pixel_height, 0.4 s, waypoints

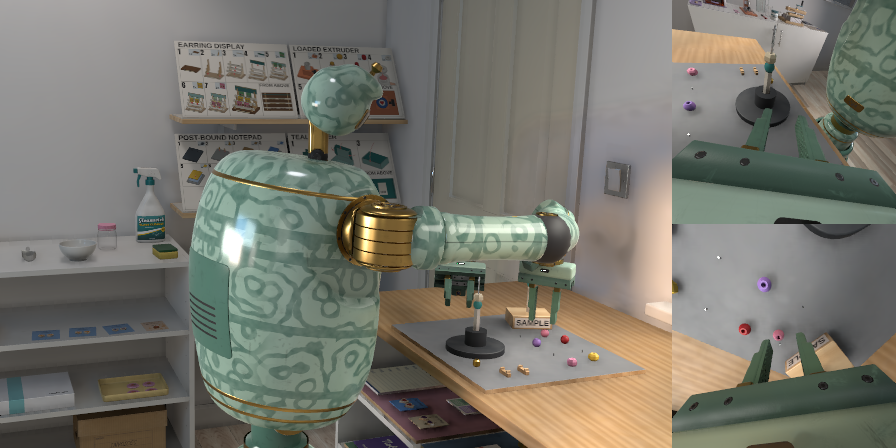R 461 536 1794, -1 100 1, -90 -2 44, 34. L 278 506 1795, -14 35 -93, -99 -1 14, 34. Base. Camera 590, 1 19 98, 100 -3 0

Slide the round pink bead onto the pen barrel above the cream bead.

R544330022499500499500 L458299083500500500500 B500500500
